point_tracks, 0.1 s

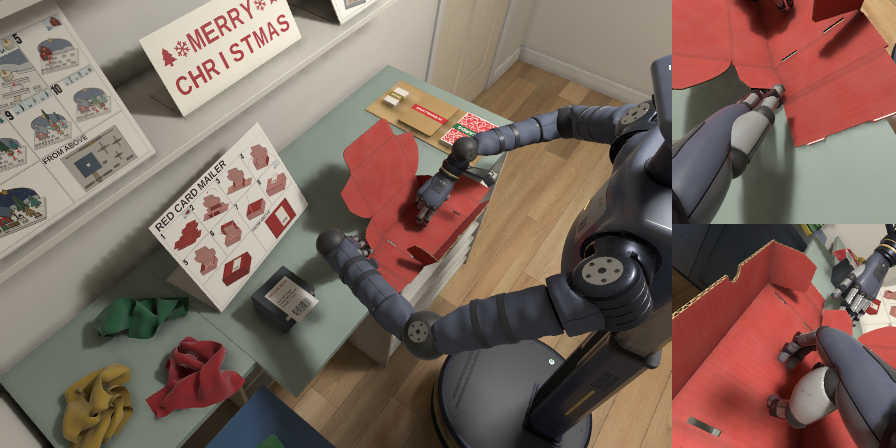R 273 -25 1476, -13 54 83, -63 60 -49, 42, tips 14 23 123, 23 81 125, 6 79 125, -10 41 65, -21 40 59. L 27 123 1362, -12 68 72, -45 61 -65, 30, tips 55 -104 74, 26 -143 97, 4 -154 102, -17 -142 101, -39 -121 88. Base. Camera 2033, 0 -61 -79
0: (440.1, 190.1, 1.376)
1: (433.5, 208.2, 1.491)
2: (422.0, 220.8, 1.460)
3: (0.014, 0.023, 0.123)
4: (0.023, 0.081, 0.125)
5: (0.006, 0.079, 0.125)
6: (-0.010, 0.041, 0.065)
7: (-0.021, 0.040, 0.059)
10: (351.3, 239.1, 1.275)
11: (340.8, 274.4, 1.345)
12: (348.9, 262.2, 1.378)
13: (0.055, -0.104, 0.074)
14: (0.026, -0.143, 0.097)
15: (0.004, -0.154, 0.102)
16: (-0.017, -0.142, 0.101)
17: (-0.039, -0.121, 0.088)
base: (0.000, 0.000, 0.000)

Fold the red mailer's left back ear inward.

0: (439.8, 191.6, 1.387)
1: (434.6, 208.3, 1.505)
2: (421.6, 222.5, 1.471)
3: (0.015, 0.015, 0.124)
4: (0.023, 0.080, 0.125)
5: (0.006, 0.080, 0.125)
6: (-0.010, 0.041, 0.064)
10: (361.3, 234.8, 1.263)
11: (350.3, 274.3, 1.320)
12: (357.4, 262.8, 1.357)
13: (0.056, -0.104, 0.074)
14: (0.027, -0.144, 0.097)
15: (0.004, -0.153, 0.102)
16: (-0.017, -0.145, 0.097)
17: (-0.039, -0.120, 0.089)
